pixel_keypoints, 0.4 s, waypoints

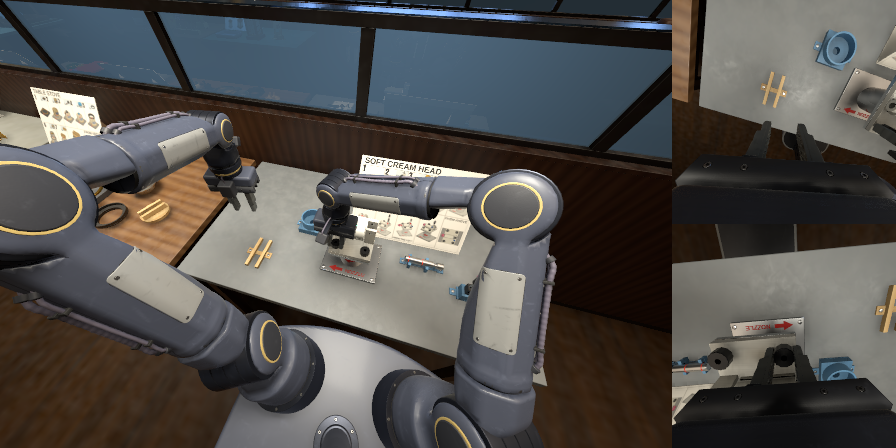R -1 58 675, 0 61 79, -96 -22 17, 26. L -251 -50 620, 0 61 79, 100 5 -3, 36. Base. Camera 743, 0 -61 -79

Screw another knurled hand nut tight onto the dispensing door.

R499489501501535492498520510 L393420500 B500500500
